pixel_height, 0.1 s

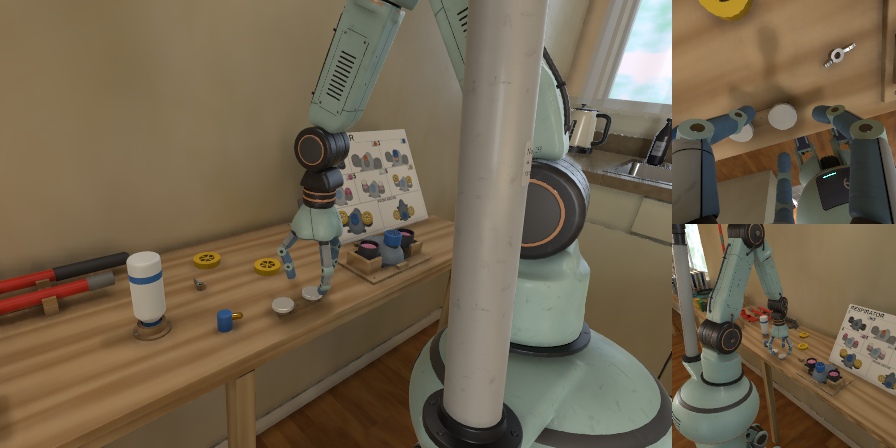R -13 380 650, 0 100 0, 99 0 -14, 73, tips 0 -45 146, 38 22 147, -38 22 147. Base. Camera 438, 3 38 92, 100 -8 0

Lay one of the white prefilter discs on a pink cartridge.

R312284037500500500476t500513500i489494500m511494500 B500500500
